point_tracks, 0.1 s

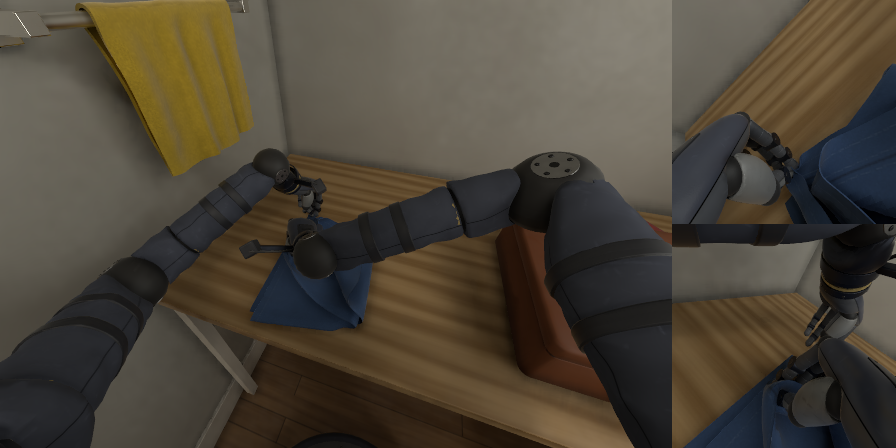R -105 61 604, -26 52 81, -8 -85 52, 0, tips 14 48 121, 22 58 127, 3 55 125, -12 49 122, -28 50 109. L -65 -29 700, 0 73 68, -49 60 -64, 0, tips 14 -47 121, 22 -54 126, 5 -55 125, -13 -49 122, -28 -51 110. Base. Head 6 43. Camera 1297, 0 -73 -68
0: (298.7, 222.2, 0.506)
1: (291.4, 252.1, 0.598)
2: (291.5, 244.6, 0.609)
3: (0.014, 0.048, 0.121)
4: (0.022, 0.058, 0.127)
5: (0.003, 0.055, 0.125)
6: (-0.012, 0.049, 0.122)
7: (-0.028, 0.050, 0.109)
10: (308.3, 175.4, 0.618)
11: (309.6, 214.5, 0.694)
12: (313.5, 210.4, 0.706)
13: (0.014, -0.047, 0.121)
14: (0.022, -0.054, 0.126)
15: (0.005, -0.055, 0.125)
16: (-0.013, -0.049, 0.122)
17: (-0.028, -0.051, 0.110)
base: (0.000, 0.000, 0.000)
head: (0.098, 0.752)

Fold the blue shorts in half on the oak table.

0: (299.0, 221.4, 0.504)
1: (291.6, 251.6, 0.596)
2: (291.7, 244.1, 0.606)
3: (0.021, 0.080, 0.100)
4: (0.019, 0.029, 0.113)
5: (0.004, 0.044, 0.119)
7: (-0.028, 0.051, 0.109)
10: (308.6, 174.6, 0.616)
11: (309.8, 213.9, 0.691)
12: (313.8, 209.8, 0.704)
13: (0.021, -0.079, 0.100)
14: (0.019, -0.031, 0.113)
15: (0.004, -0.044, 0.119)
17: (-0.028, -0.052, 0.110)
